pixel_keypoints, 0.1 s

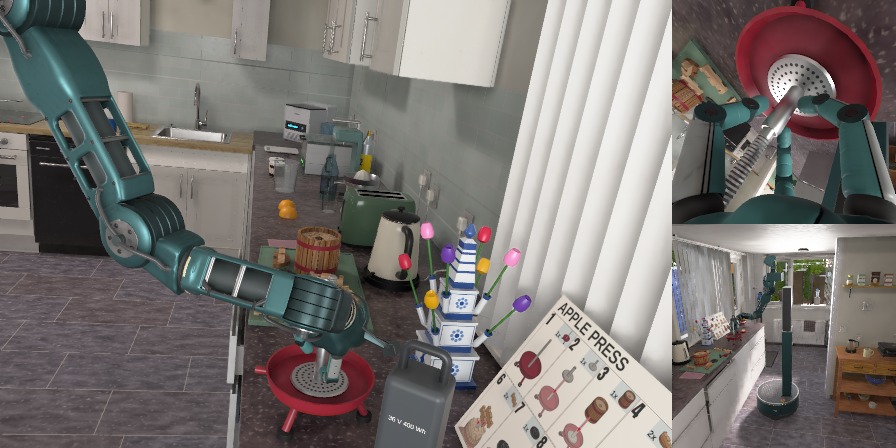R -20 220 903, -20 62 76, -80 35 -49, 39, tips 0 -28 152, 23 13 152, -25 14 152. Base. Camera 1452, 12 -95 -30

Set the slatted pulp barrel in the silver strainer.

R501642500502680501472707499t500499500i502501501m500500500 B500500500
